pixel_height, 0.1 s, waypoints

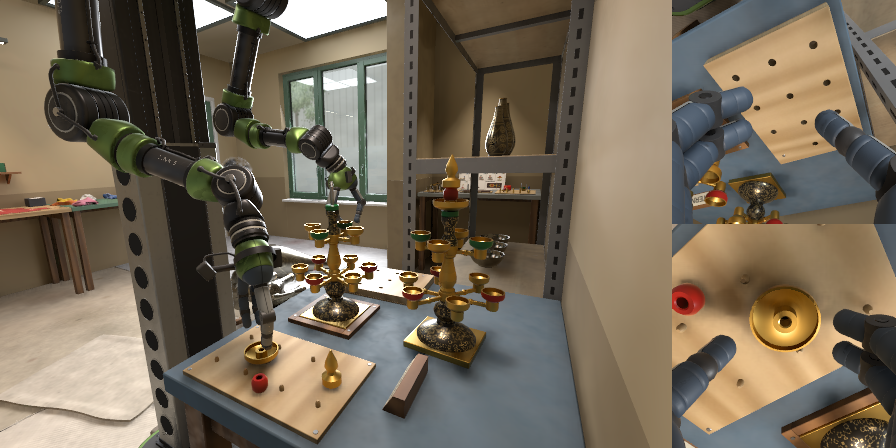R -139 272 497, 0 100 0, -48 0 88, 64, tips 0 -41 146, 12 40 147, -12 40 147. L 30 164 911, 10 98 -18, 88 0 48, 40, tips 0 29 145, 12 -28 147, -12 -28 146. Base. Camera 333, -1 19 98, 100 3 0

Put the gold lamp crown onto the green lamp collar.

R259342033500500500499t500500500m500500500 L347218168500500500499t500499500i500501500m500500500 B500500500
